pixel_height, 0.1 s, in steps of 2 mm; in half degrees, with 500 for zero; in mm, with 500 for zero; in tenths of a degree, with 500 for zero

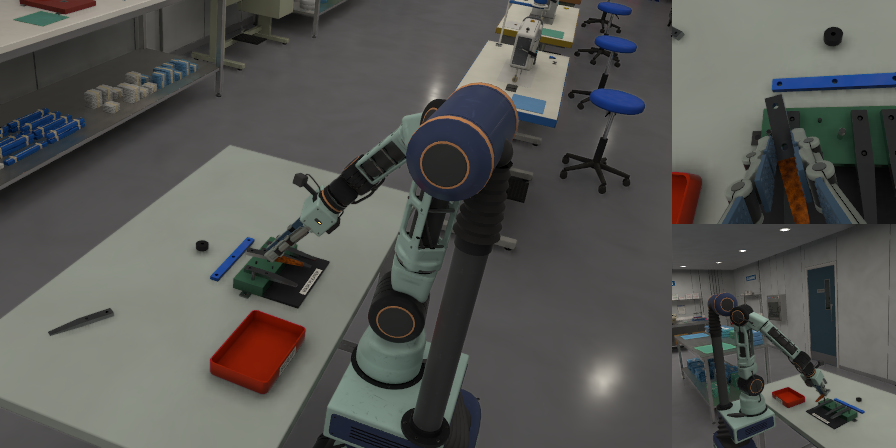R -41 861 1305, -61 79 5, 9 0 100, 18. Base. Camera 1828, 6 51 86, 99 -12 0

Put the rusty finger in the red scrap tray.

R272254485499477509482 B500500500
